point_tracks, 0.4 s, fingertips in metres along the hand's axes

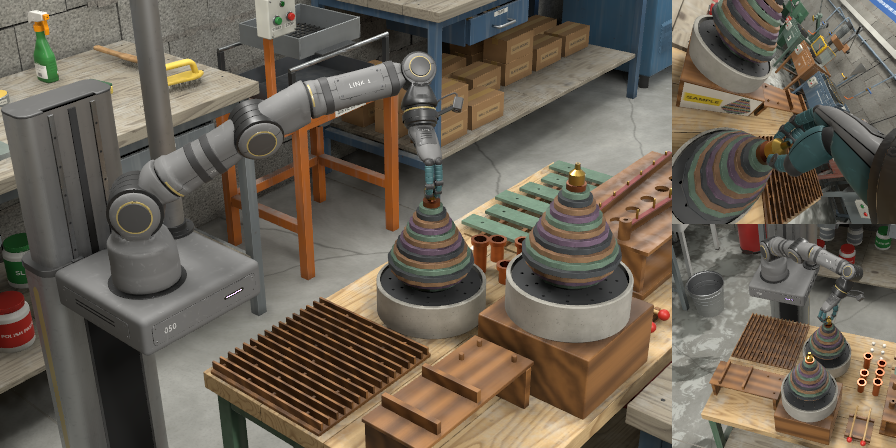R 174 -64 1870, 4 88 46, 6 46 -89, 18, tips 13 23 104, 20 55 105, 4 54 105. Base. Camera 1089, -4 -88 -47
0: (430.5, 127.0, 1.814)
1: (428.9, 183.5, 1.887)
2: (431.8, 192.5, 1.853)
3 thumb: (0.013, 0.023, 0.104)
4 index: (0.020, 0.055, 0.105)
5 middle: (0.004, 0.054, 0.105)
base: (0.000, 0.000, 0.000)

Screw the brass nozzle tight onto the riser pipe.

0: (430.4, 127.9, 1.813)
1: (424.6, 183.8, 1.888)
2: (435.2, 193.5, 1.851)
3 thumb: (0.013, 0.021, 0.104)
4 index: (0.020, 0.059, 0.105)
5 middle: (0.004, 0.058, 0.105)
